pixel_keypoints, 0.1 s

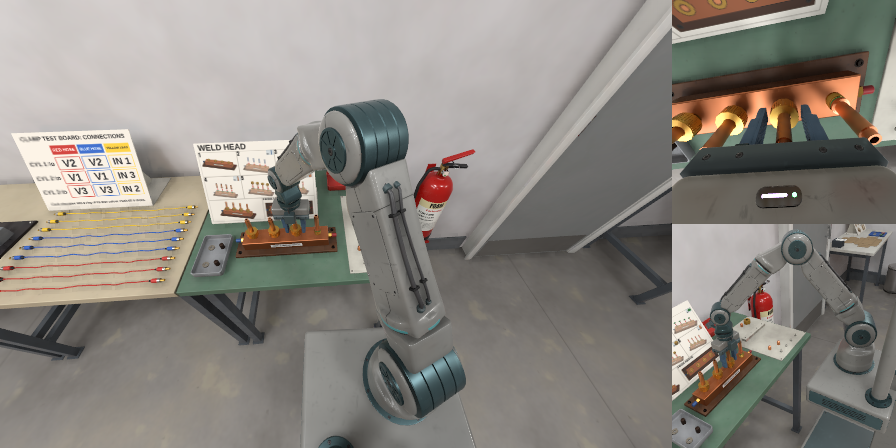R -140 16 777, 0 65 76, 100 0 0, 46. Base. Head -2 50. Camera 678, 0 -65 -76

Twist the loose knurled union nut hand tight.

R454469500449508495468503506 B500500500 E501500
